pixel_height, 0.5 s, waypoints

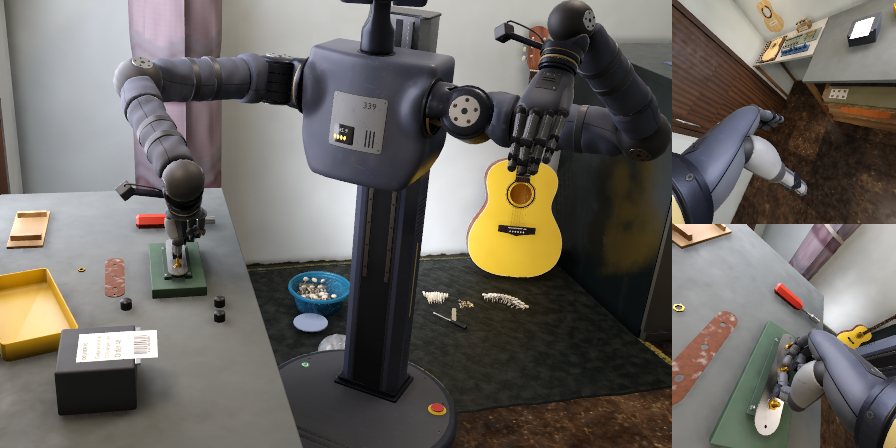R -266 702 1414, 0 100 0, -16 0 99, 2, tips 17 33 107, 18 56 108, 6 43 74, -10 40 66, -21 40 59. L 325 394 1217, 0 100 0, 45 0 89, 96, tips 15 12 123, 21 -106 124, 4 -106 125, -13 -107 122, -28 -104 102. Camera 740, 2 40 92, 100 -6 0

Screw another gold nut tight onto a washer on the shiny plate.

R177255037500584500498t501506497i501494496m500500495r500500495l501500496 L525154346500498500500
